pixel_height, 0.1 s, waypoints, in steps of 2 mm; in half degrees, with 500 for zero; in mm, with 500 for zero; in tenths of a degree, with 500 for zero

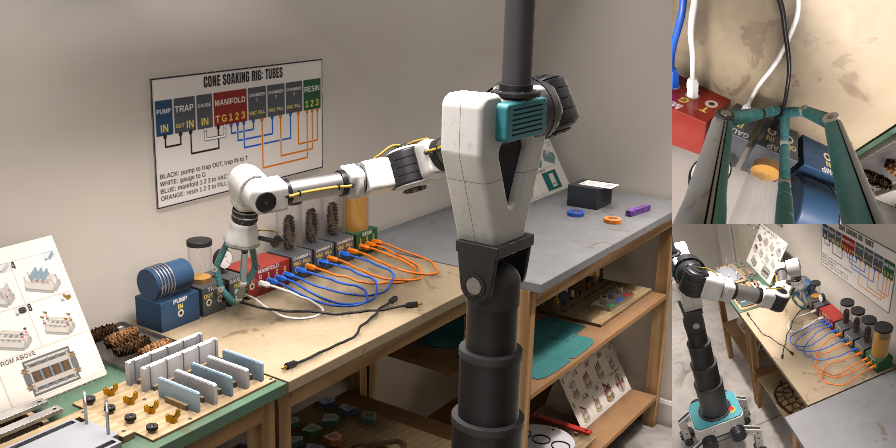R -238 746 2047, -15 98 13, -64 0 -76, 1, tips 0 -13 199, 4 2 200, -3 3 196. Base. Camera 1634, 0 26 96, 100 0 0

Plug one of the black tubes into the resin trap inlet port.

R230299444503507504513t500519493i475486488m514491494 B500499500
